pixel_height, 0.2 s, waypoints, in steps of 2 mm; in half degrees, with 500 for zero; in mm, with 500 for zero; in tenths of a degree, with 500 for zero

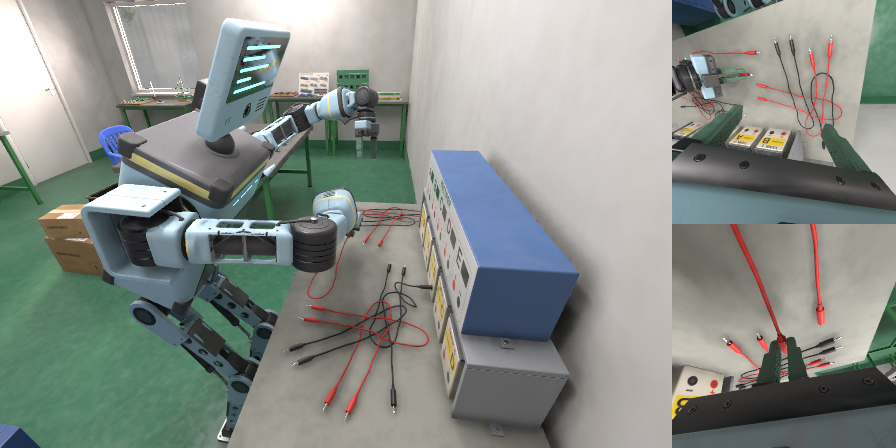R 34 587 935, 20 85 48, -92 0 38, 10. L 108 375 1148, 0 94 -34, 50 30 82, 110. Base. Camera 1444, -1 51 86, 100 3 0

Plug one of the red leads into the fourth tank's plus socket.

R354233443500524500490 L366154535 B500500500
